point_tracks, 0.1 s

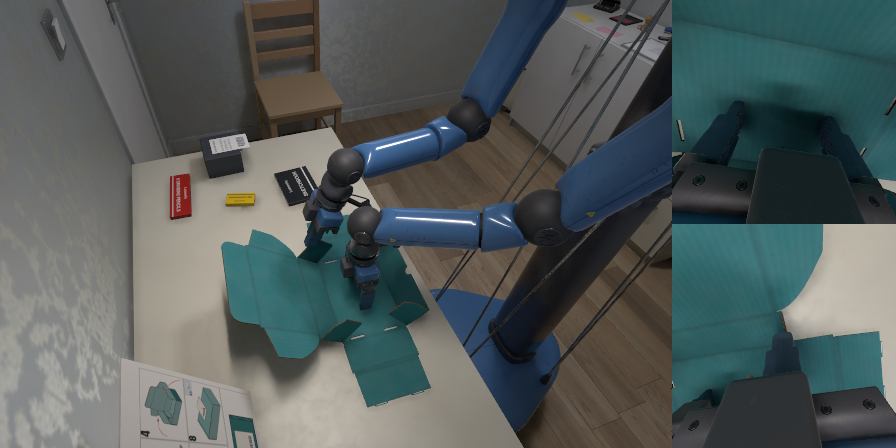R -59 40 959, -35 70 62, -28 -71 65, 0. L 56 154 965, -1 68 73, -28 -71 65, 84. Base. Camera 825, 1 -68 -73
0: (327.5, 202.9, 0.885)
1: (311.5, 243.0, 0.952)
2: (309.4, 236.9, 0.965)
10: (361.4, 256.2, 0.878)
11: (351.7, 270.3, 0.999)
12: (365.4, 305.6, 0.931)
base: (0.000, 0.000, 0.000)

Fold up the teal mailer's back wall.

0: (340.2, 205.7, 0.904)
1: (322.1, 244.9, 0.969)
2: (320.0, 238.8, 0.982)
10: (362.8, 258.7, 0.882)
11: (352.5, 272.6, 1.004)
12: (366.2, 307.9, 0.935)
